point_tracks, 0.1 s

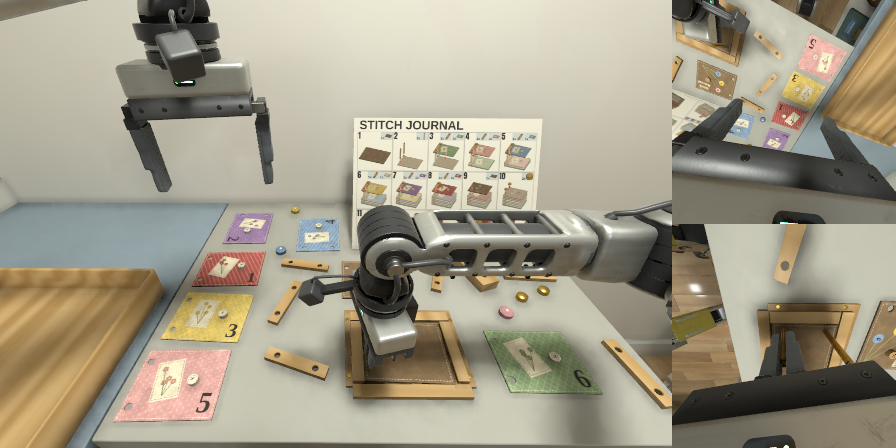R 55 188 426, 0 81 58, -23 -56 79, 7. L -143 -58 350, 0 81 58, -99 10 -14, 110. Base. Head -10 36. Camera 453, 0 -81 -58
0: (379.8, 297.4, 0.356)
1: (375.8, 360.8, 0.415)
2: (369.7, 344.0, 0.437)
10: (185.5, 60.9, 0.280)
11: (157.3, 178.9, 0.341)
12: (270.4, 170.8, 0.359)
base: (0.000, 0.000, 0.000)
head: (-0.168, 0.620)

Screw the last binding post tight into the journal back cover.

0: (379.8, 297.1, 0.357)
1: (371.6, 358.4, 0.418)
2: (373.7, 345.9, 0.434)
10: (185.5, 61.2, 0.280)
11: (157.3, 179.1, 0.341)
12: (270.3, 171.0, 0.359)
